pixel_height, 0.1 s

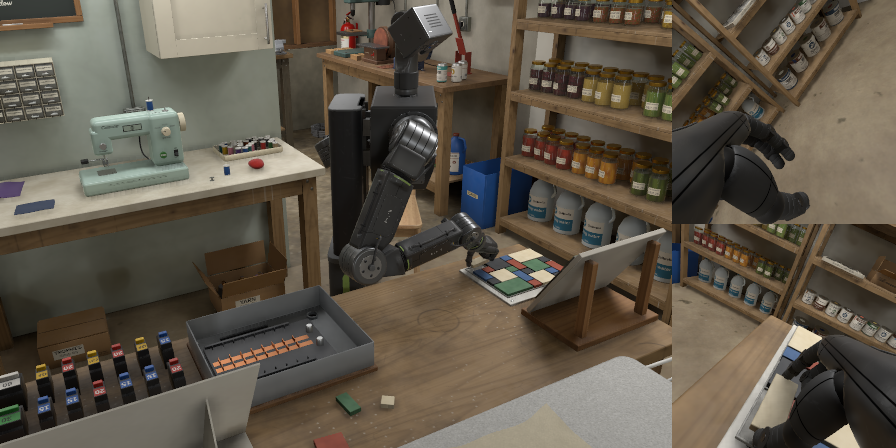R 381 794 1513, -5 93 35, 89 -12 45, 35, tips 12 7 105, 13 71 105, 5 38 53, -9 35 47, -18 36 43. L 281 711 2078, -1 100 0, -99 -1 -11, 32, tips 13 -17 104, 20 -61 105, 5 -62 105, -9 -34 55, -18 -33 50. Base. Camera 837, -1 41 91, 100 3 0

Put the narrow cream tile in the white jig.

R476257043501501500485t501514499i501487499m500500500r500500500l500500500 L418168126500500500499t500500500i500500500m500500500l500500500 B500500500
